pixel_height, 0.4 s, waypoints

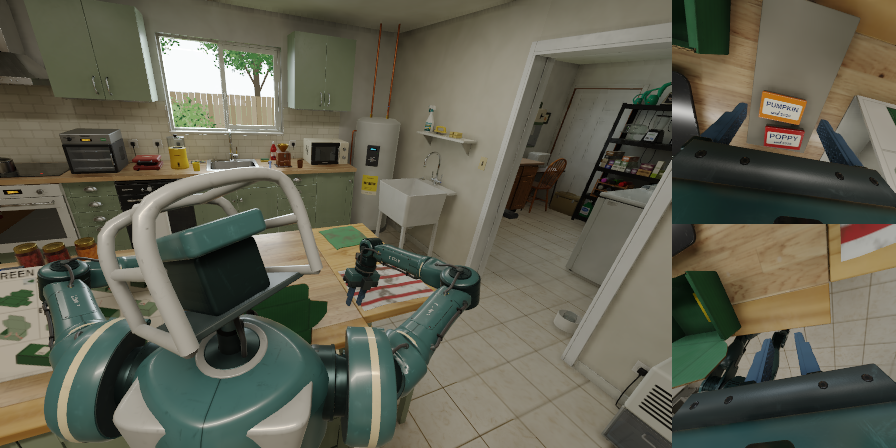R 102 635 761, -19 98 -9, 91 21 36, 30. L -401 696 749, 0 100 -1, -92 0 -39, 98. Base. Camera 770, 3 42 91, 100 -6 0

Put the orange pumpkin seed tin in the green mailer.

R353300135 L207315044500500500496 B500500500
